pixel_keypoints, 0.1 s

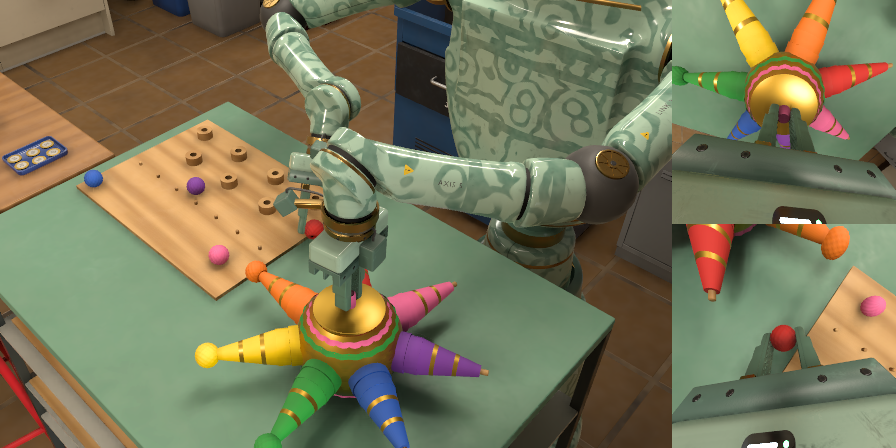R -37 7 1200, -15 98 13, -98 -13 -15, 31. L 17 93 942, 0 76 65, 56 -54 63, 16. Base. Camera 1700, -2 -76 -65

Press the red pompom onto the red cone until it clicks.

R509400515513507490490503496 L512504503515599498507613509 B500500500
